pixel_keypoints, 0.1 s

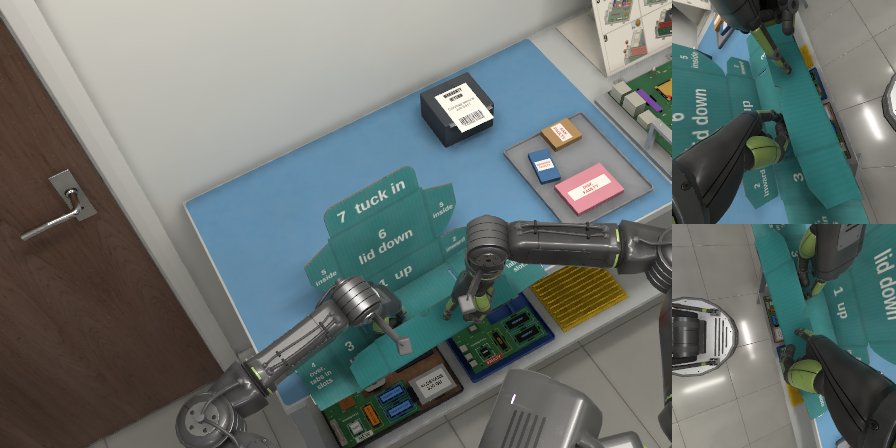R 281 166 1423, 62 60 50, -68 10 73, 0, tips 32 82 89, 23 140 101, 5 40 64, -10 37 59, -22 38 55. L 65 198 1483, -24 59 77, -67 48 -57, 0, tips 32 -78 94, 32 -109 121, 6 -40 64, -10 -37 59, -22 -37 55. Base. Camera 2231, -13 -54 -83

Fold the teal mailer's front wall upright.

R619581508660638507651638507t500500500i495510487m500499500r500500500l500500500 L554615509529672505536664505t501500500i500518504m500500500r500500500l500500500 B500500500
